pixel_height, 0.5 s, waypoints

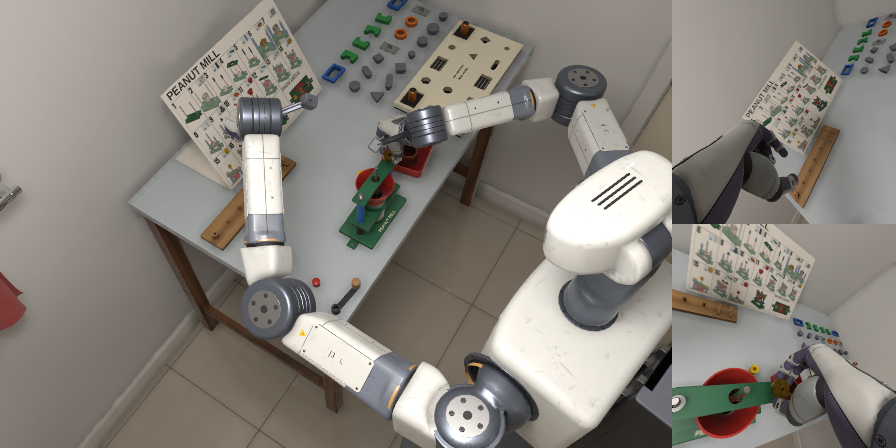R 100 1087 858, -1 100 -1, -40 1 92, 22, tips 12 28 124, 24 65 125, 5 64 125, -10 43 56, -22 42 51. L -181 964 790, -1 100 0, 44 0 -90, 15, tips 15 -25 125, 15 -68 125, 6 -43 74, -10 -40 66, -21 -40 59. Base. Camera 1268, -2 85 53, 100 2 0

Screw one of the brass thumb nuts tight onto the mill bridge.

R385149179500523499517t504491501i500507500m501508500r500498506l501498505 L257144303500500500501t500500500i499500500m500500500r500500500l500500500 B500500500
